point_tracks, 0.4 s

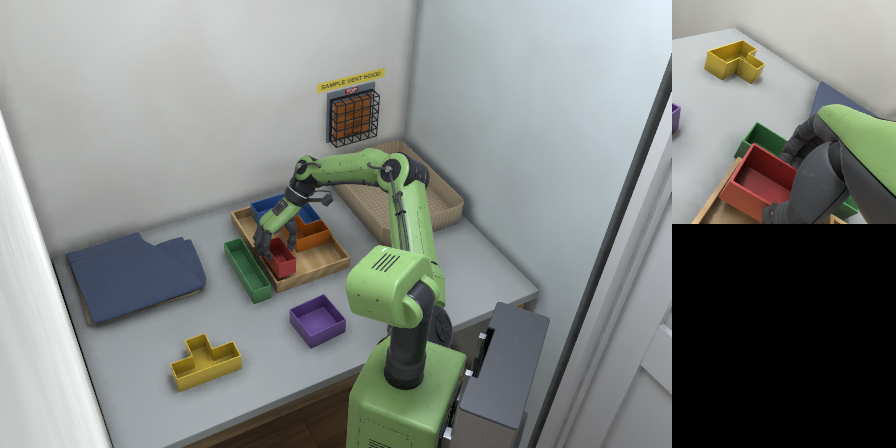R -145 69 1778, -2 82 57, -86 28 -42, 43, tips 14 16 124, 21 74 125, 4 74 125, -12 74 122. Base. Camera 1305, 2 -76 -65
0: (276.3, 210.8, 1.709)
1: (288.8, 246.6, 1.791)
2: (266.6, 253.9, 1.765)
3: (0.014, 0.016, 0.124)
4: (0.021, 0.074, 0.125)
5: (0.004, 0.074, 0.125)
6: (-0.012, 0.074, 0.122)
base: (0.000, 0.000, 0.000)

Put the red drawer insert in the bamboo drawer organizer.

0: (275.7, 218.7, 1.717)
1: (285.7, 253.9, 1.798)
2: (268.9, 259.7, 1.779)
3: (0.015, 0.058, 0.110)
4: (0.020, 0.051, 0.118)
5: (0.005, 0.061, 0.121)
6: (-0.012, 0.067, 0.120)
